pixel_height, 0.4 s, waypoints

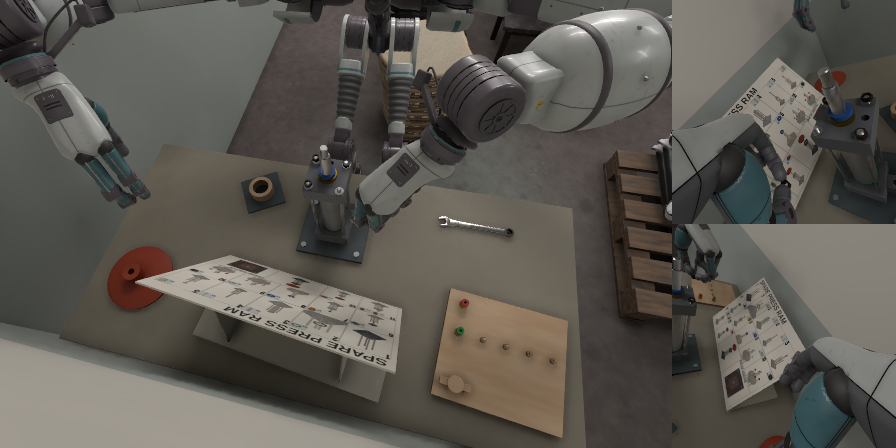R -389 485 349, 0 100 0, 47 0 -88, 87, tips 21 4 153, 34 111 155, 10 111 155. L 50 563 287, -1 100 -1, 83 1 56, 0, tips 24 -43 133, 27 -70 136, 9 -55 81. Base. Camera 789, -5 90 44, 100 6 0

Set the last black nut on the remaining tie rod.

R125170304500500500499t500500500i500500500m500501500 L343188260500504501501t501496498i501504499m500501501 B500500500
